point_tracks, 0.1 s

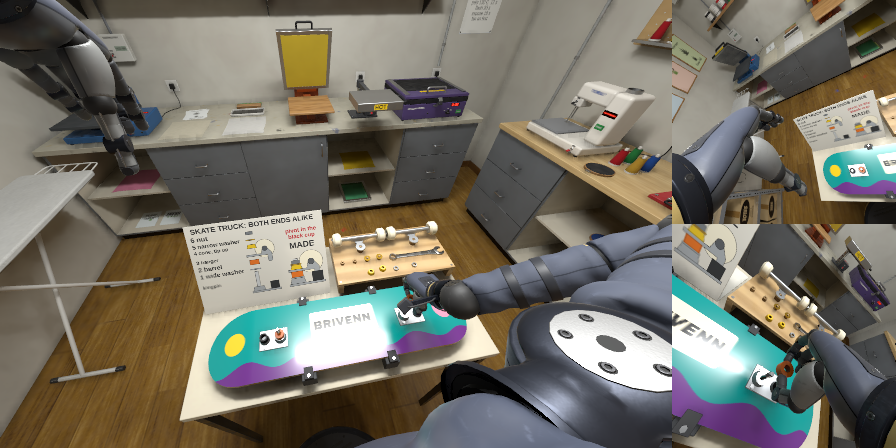R 208 216 677, 0 72 70, -18 -69 70, 10, tips 18 29 107, 18 63 108, 7 45 62, -10 42 56, -22 42 51. L -236 -97 278, 0 72 70, 46 62 -64, 96, tips 15 12 123, 21 -106 124, 4 -106 125, -13 -107 122, -28 -104 102. Base. Camera 1629, 0 -72 -70
0: (419.6, 275.8, 0.593)
1: (411.4, 304.8, 0.666)
2: (407.2, 295.2, 0.687)
3: (0.018, 0.029, 0.107)
4: (0.018, 0.063, 0.108)
5: (0.007, 0.045, 0.062)
6: (-0.010, 0.042, 0.056)
7: (-0.022, 0.042, 0.051)
10: (41.7, -4.6, 0.194)
11: (125.8, 161.7, 0.241)
12: (133.7, 121.0, 0.315)
13: (0.015, 0.012, 0.123)
14: (0.021, -0.106, 0.124)
15: (0.004, -0.106, 0.125)
16: (-0.013, -0.107, 0.122)
17: (-0.028, -0.104, 0.102)
base: (0.000, 0.000, 0.000)

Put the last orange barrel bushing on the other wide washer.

0: (418.8, 277.6, 0.599)
1: (410.1, 304.6, 0.676)
2: (407.3, 298.1, 0.690)
3: (0.017, 0.033, 0.104)
4: (0.019, 0.057, 0.105)
7: (-0.021, 0.042, 0.051)
10: (41.9, -4.6, 0.194)
11: (125.9, 161.6, 0.241)
12: (133.8, 121.0, 0.315)
